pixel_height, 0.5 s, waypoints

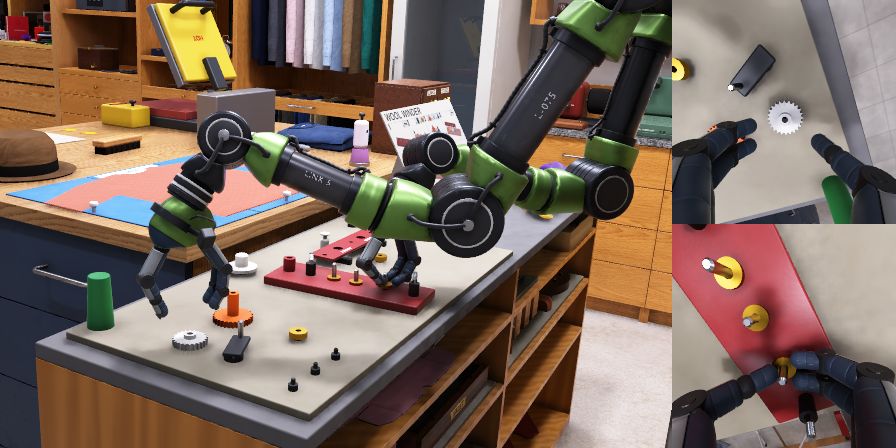R 104 444 1224, -6 100 -4, 74 7 66, 11, tips 0 -14 128, 12 14 131, -12 15 131. L -193 405 1013, 5 100 3, -85 6 -52, 56, tips 0 37 146, 12 -36 146, -12 -36 146. Base. Camera 480, 1 27 96, 100 -5 0

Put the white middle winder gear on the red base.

R384288030500500500513t500493501i500507500m500506500 L186301075500500500501t500501500i500500500m500500500 B500500500
